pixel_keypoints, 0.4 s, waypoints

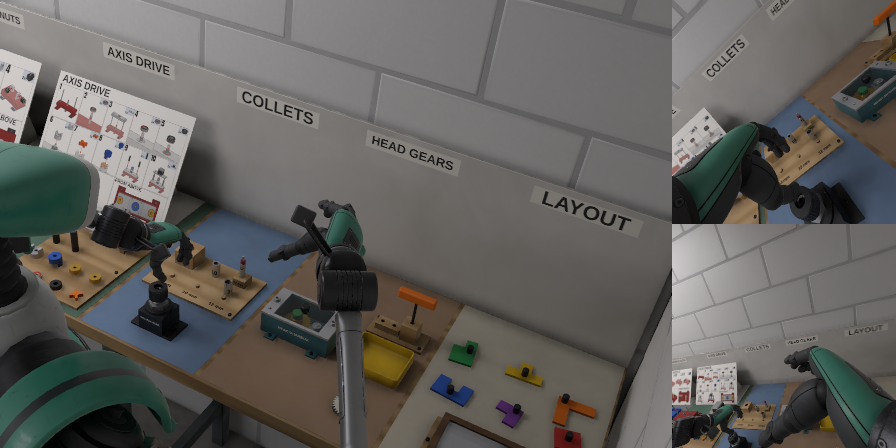R -50 11 1151, -62 2 78, 62 -60 50, 96, tips 15 -12 123, 21 106 124, 4 106 125, -13 107 122, -28 104 102. L -334 89 1597, 1 72 70, -55 59 -60, 45, tips 15 -17 124, 24 -76 125, 7 -77 125, -10 -41 65, -21 -39 59. Base. Camera 1148, 10 -82 -57

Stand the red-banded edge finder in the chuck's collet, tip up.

R517508500t500500500 L356496524366561535380519530t500500500m500500500r500500500l500500500 B500500500
